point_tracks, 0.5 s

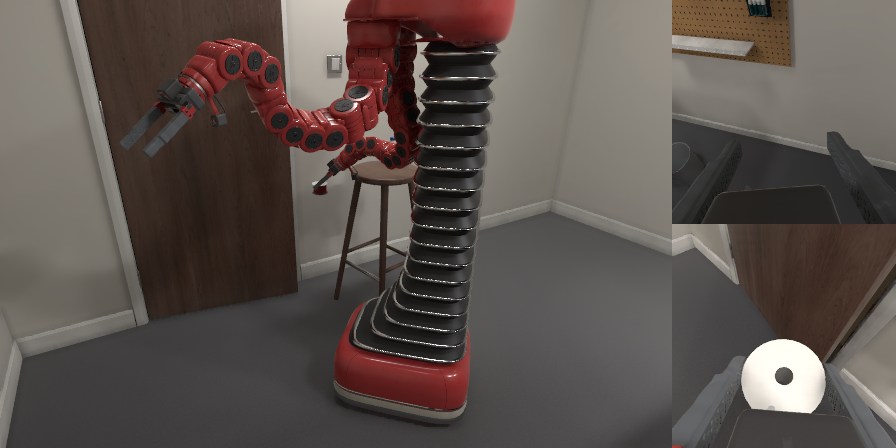R -75 -179 1962, -67 56 50, 33 -38 87, 71. L -356 -140 786, -54 78 -32, -74 -26 62, 80. Camera 1332, -2 -92 -40
0: (336.1, 166.8, 1.902)
1: (314.5, 186.4, 1.922)
2: (321.9, 180.3, 2.001)
10: (181.1, 99.4, 0.824)
11: (125.3, 141.2, 0.817)
12: (151.1, 149.4, 0.755)

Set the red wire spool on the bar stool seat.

0: (355.5, 138.1, 1.935)
1: (334.3, 157.1, 1.964)
2: (341.0, 152.8, 2.033)
10: (181.1, 99.3, 0.824)
11: (125.3, 141.2, 0.816)
12: (151.1, 149.3, 0.755)
